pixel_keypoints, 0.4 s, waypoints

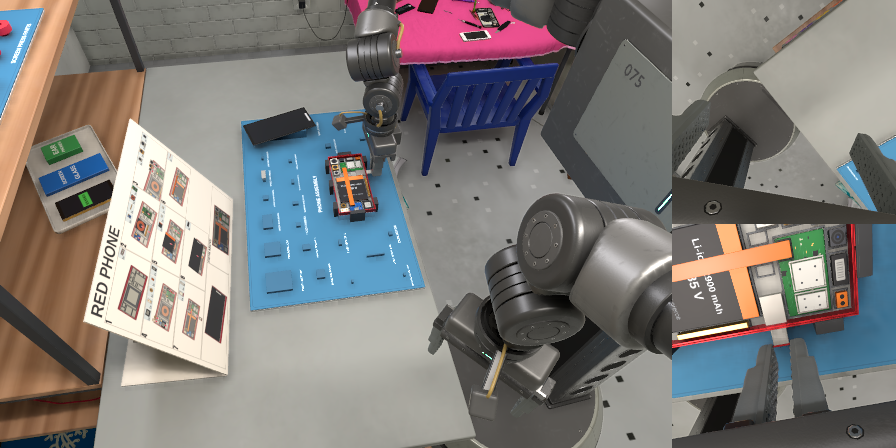R 91 -128 1088, 0 60 80, -19 -79 59, 12. L 176 188 598, -1 60 80, -76 -52 39, 110. Base. Camera 836, 0 -60 -80

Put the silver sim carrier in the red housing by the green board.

R537356499535421501533409497 L665663500 B500500500
